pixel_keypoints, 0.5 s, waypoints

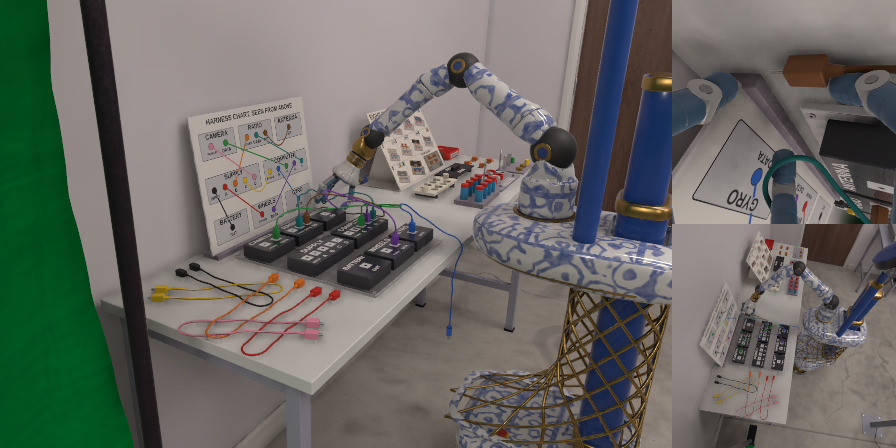R -29 -68 1745, -56 80 22, 19 38 -90, 64, tips 0 -40 147, 34 20 147, -35 20 147. Base. Camera 1375, 0 -94 -34

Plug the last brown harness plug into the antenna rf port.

R512416513489455516494470511t500500500i501501500m500500500 B500500500
